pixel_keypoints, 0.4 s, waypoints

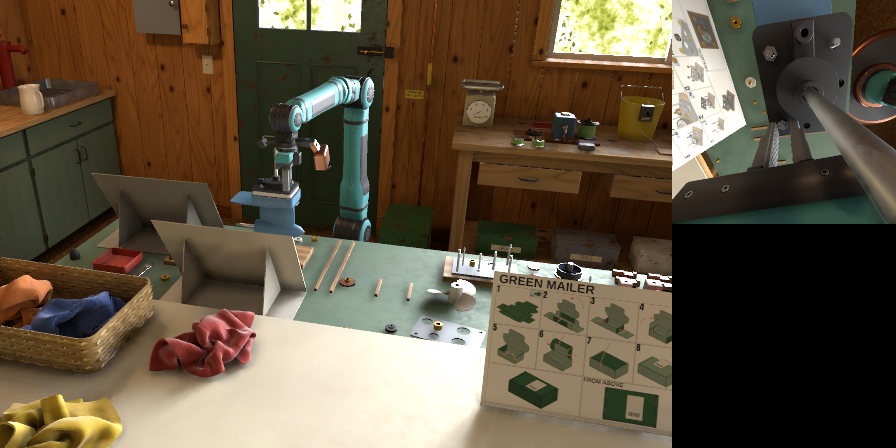R -159 -123 1920, -2 91 41, 15 -40 90, 17. Base. Camera 967, 2 -91 -41

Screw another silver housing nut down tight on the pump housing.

R450389500449444502451440498 B500500500
